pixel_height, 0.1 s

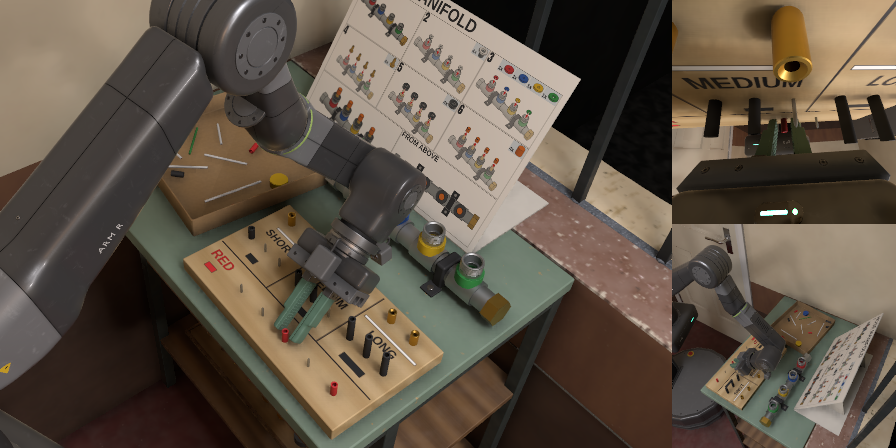R -5 813 598, -53 64 -56, 73 0 -69, 19. Base. Camera 855, 5 72 70, 100 -7 0

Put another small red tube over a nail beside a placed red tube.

R293323048 B500500500
